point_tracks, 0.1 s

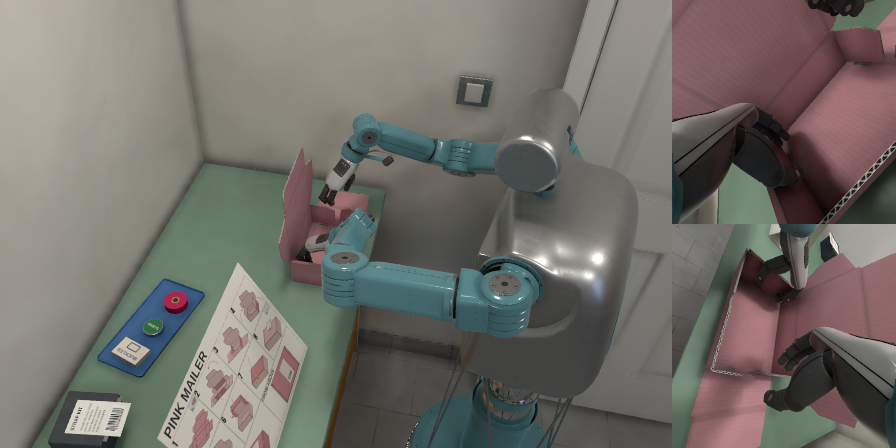R 7 -82 1757, -3 43 90, -72 62 -32, 45, tips 15 17 124, 21 77 126, 4 77 125. L -41 113 1669, -1 73 68, 93 25 -25, 45, tips 15 -17 124, 21 -77 125, 4 -77 125. Base. Camera 2085, 1 -73 -68
0: (339.4, 171.8, 1.649)
1: (346.0, 186.5, 1.767)
2: (329.2, 200.5, 1.747)
3: (0.015, 0.017, 0.124)
4: (0.021, 0.077, 0.126)
5: (0.004, 0.077, 0.125)
10: (319.2, 232.9, 1.587)
11: (330.8, 269.2, 1.661)
12: (308.0, 262.5, 1.677)
13: (0.015, -0.017, 0.124)
14: (0.021, -0.077, 0.125)
15: (0.004, -0.077, 0.125)
base: (0.000, 0.000, 0.000)

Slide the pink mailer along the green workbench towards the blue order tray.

0: (332.6, 168.3, 1.649)
1: (350.0, 185.4, 1.757)
2: (331.1, 198.8, 1.748)
3: (0.016, 0.016, 0.124)
10: (317.0, 242.7, 1.576)
11: (328.8, 278.6, 1.650)
12: (305.7, 271.8, 1.666)
15: (0.004, -0.078, 0.126)
